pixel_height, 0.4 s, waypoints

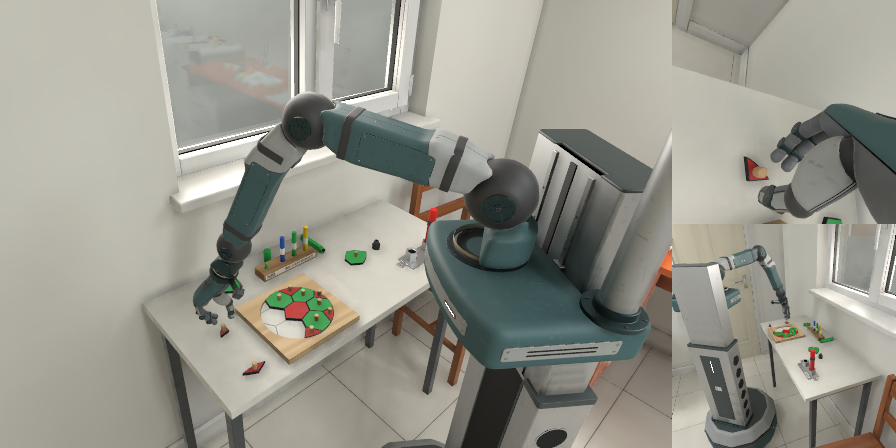R -251 807 856, 27 94 20, -96 28 -4, 27, tips 15 26 125, 24 67 125, 6 68 125. Base. Camera 859, 2 52 85, 100 -4 0

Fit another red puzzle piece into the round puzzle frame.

R221316047484551528500t500500500i501500500m500500500 B500500500
